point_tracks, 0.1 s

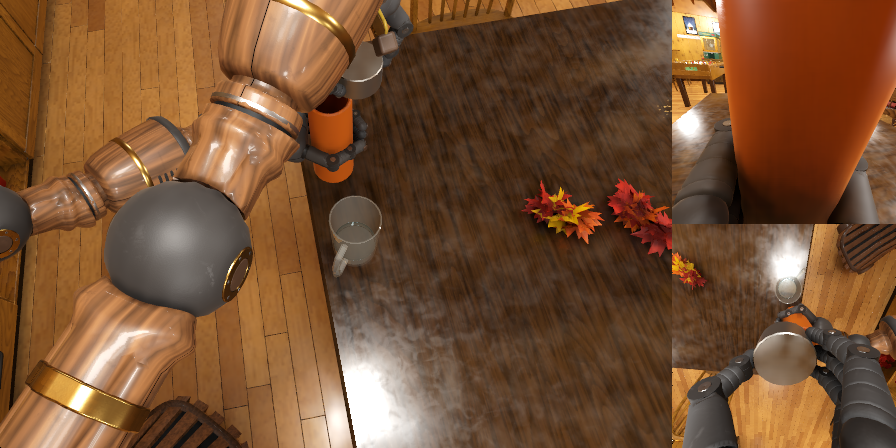R 27 -201 601, 2 40 92, -93 34 -12, 59, tips 0 -37 145, 23 32 147, 0 39 146, -23 30 146. L 38 -142 777, 100 4 -2, -4 92 -40, 5, tips 0 17 140, 23 -5 142, 0 -5 142, -23 -5 141. Camera 1701, -2 -40 -91
0: (357.8, -18.2, 0.491)
1: (384.6, 54.7, 0.606)
2: (327.0, 73.4, 0.596)
3: (0.000, -0.037, 0.145)
4: (0.023, 0.032, 0.147)
5: (0.000, 0.039, 0.146)
6: (-0.023, 0.030, 0.146)
10: (284.8, 133.7, 0.779)
11: (357.9, 142.5, 0.772)
12: (358.2, 129.8, 0.782)
13: (0.000, 0.017, 0.140)
14: (0.023, -0.005, 0.142)
15: (0.000, -0.005, 0.142)
16: (-0.023, -0.005, 0.141)

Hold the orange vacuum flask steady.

0: (395.4, 22.7, 0.504)
1: (411.4, 93.3, 0.614)
2: (362.5, 98.5, 0.613)
3: (0.000, -0.005, 0.135)
4: (0.023, 0.012, 0.142)
5: (0.000, 0.020, 0.143)
6: (-0.023, 0.012, 0.141)
10: (285.7, 133.8, 0.779)
11: (358.9, 141.6, 0.773)
12: (359.1, 131.3, 0.781)
13: (0.000, 0.002, 0.135)
14: (0.023, 0.001, 0.141)
15: (0.000, 0.001, 0.140)
16: (-0.023, 0.002, 0.139)
